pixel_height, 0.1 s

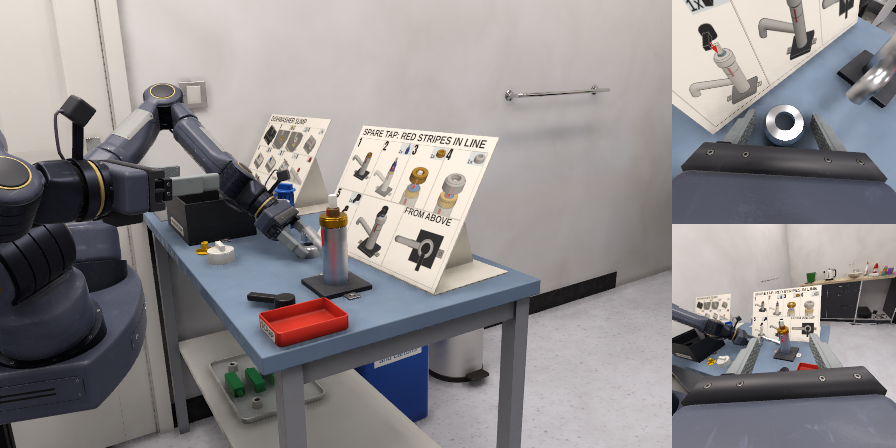R -195 117 688, 62 7 78, 78 5 -63, 72. L -73 358 1139, 73 65 -23, -30 0 -95, 79. Base. Camera 377, -1 26 97, 100 4 0

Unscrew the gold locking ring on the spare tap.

R189177260500500500500 L308245019 B500500500
